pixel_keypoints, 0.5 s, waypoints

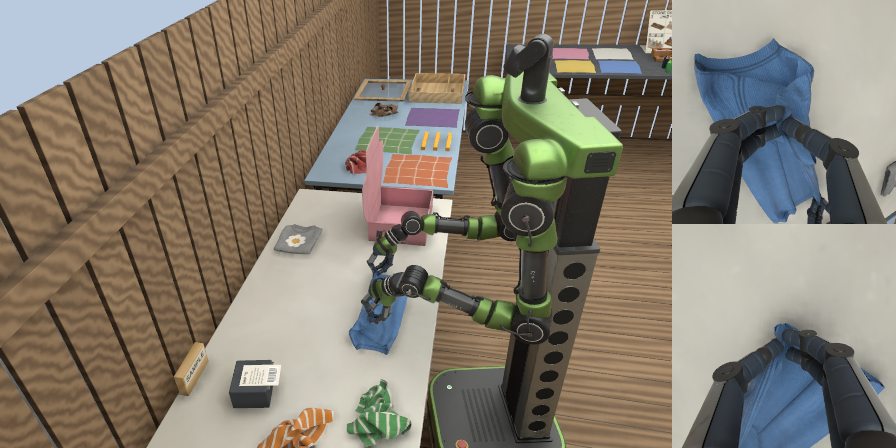R 153 170 1964, -22 76 61, 92 -4 39, 0, tips 0 -8 146, 12 7 146, -12 8 146. L 118 301 1714, -25 75 61, -80 -52 30, 0, tips 0 5 141, 12 -8 145, -12 -8 144. Base. Camera 1299, -7 -82 -56

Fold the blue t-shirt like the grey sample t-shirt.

R554537502541570501545571502t500526485i500482491m500480490 L561616508544647507549653508t500486492i500514494m500514494
